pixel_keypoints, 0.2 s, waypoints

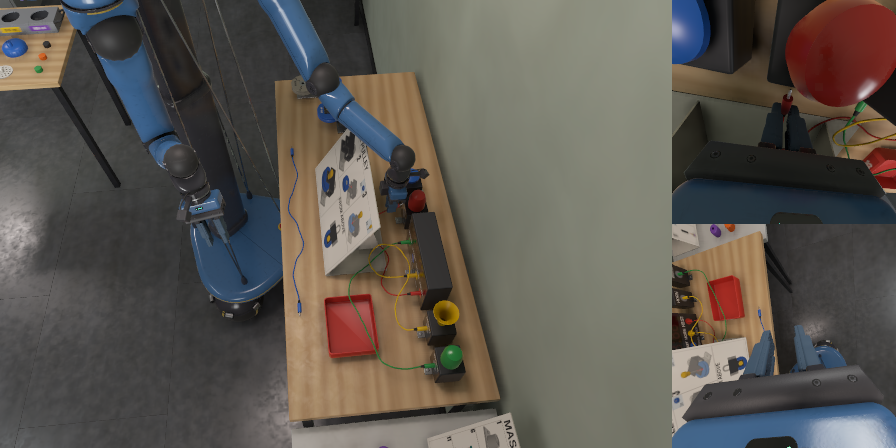R -296 35 1238, 23 79 56, -97 23 8, 30. L 174 -56 1576, -5 58 81, 13 81 -57, 11. Base. Camera 1379, 0 -53 -85

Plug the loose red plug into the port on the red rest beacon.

R363461500 L556445510551485511550478507 B500500500
